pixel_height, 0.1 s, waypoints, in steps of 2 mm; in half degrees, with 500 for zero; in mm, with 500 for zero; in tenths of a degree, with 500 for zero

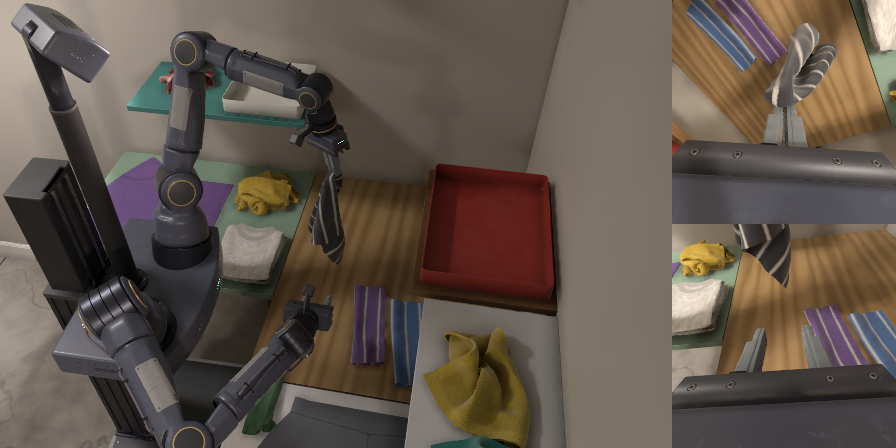R -70 1235 994, 20 45 87, 97 0 -22, 41. L -23 995 1211, 18 98 -7, -64 17 75, 3. Base. Camera 2154, -1 70 72, 100 2 0

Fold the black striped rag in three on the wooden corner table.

R317298460 L334169580505514498502 B500500500
